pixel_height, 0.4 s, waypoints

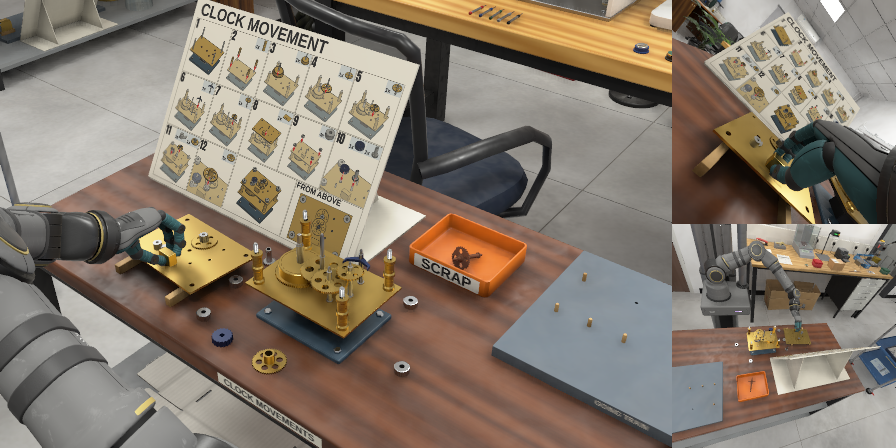R -238 663 878, 28 92 28, 63 -40 66, 8, tips 13 33 103, 19 54 105, 5 54 105. Base. Camera 702, 0 57 82, 100 1 0

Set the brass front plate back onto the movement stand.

R163251045502500499492t503519492i499489496m499490495 B500500500
